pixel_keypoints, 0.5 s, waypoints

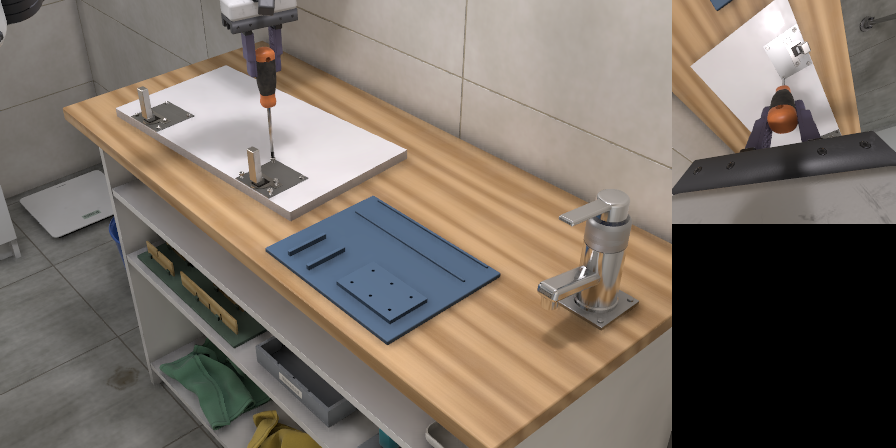R -117 -258 1392, 3 82 57, -89 28 -36, 31. Camera 778, -4 -82 -57

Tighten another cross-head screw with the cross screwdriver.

R424158500440269485422260514
